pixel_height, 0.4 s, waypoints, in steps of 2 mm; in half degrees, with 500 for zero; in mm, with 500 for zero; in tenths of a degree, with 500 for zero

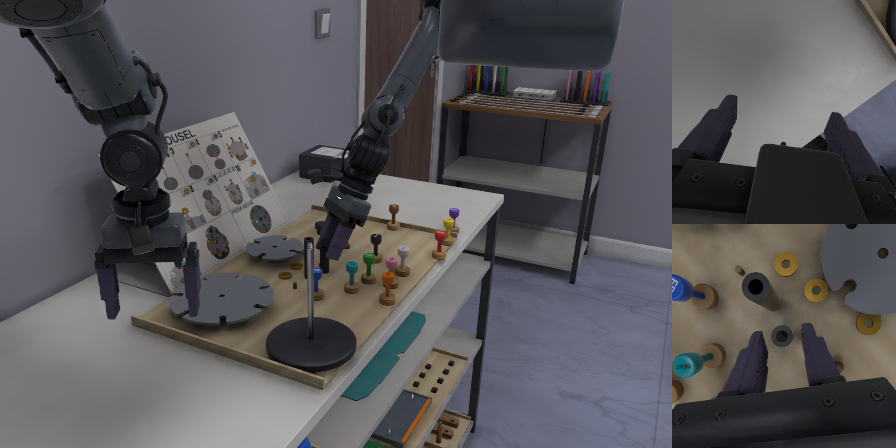R -13 542 1183, -38 91 -18, -44 0 90, 37. L -239 420 736, 0 100 0, 100 0 7, 94. Base. Camera 1420, 0 38 92, 100 0 0

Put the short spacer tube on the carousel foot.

R328249438500500500463 L153304500 B500500500
